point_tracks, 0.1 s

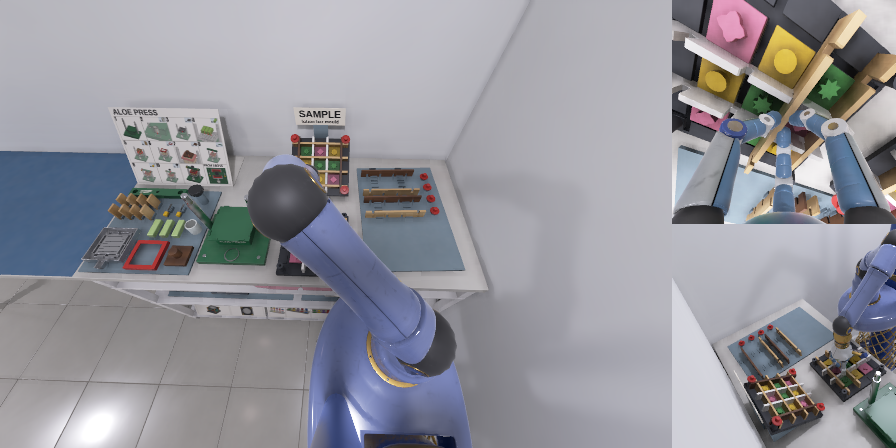R -76 21 798, 1 56 83, 2 -83 56, 11, tips 0 -12 147, 12 7 147, -12 7 147. Base. Head 1 57. Camera 735, 0 -54 -84
0: (310.1, 208.0, 0.699)
1: (313.3, 232.4, 0.789)
2: (313.9, 225.2, 0.807)
3: (0.000, -0.012, 0.147)
4: (0.012, 0.007, 0.147)
5: (-0.012, 0.007, 0.147)
base: (0.000, 0.000, 0.000)
head: (0.024, 0.994)

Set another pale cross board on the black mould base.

0: (310.1, 208.7, 0.701)
1: (313.4, 231.8, 0.794)
2: (313.8, 227.0, 0.806)
3: (0.000, 0.001, 0.140)
4: (0.007, -0.004, 0.142)
5: (-0.007, -0.004, 0.142)
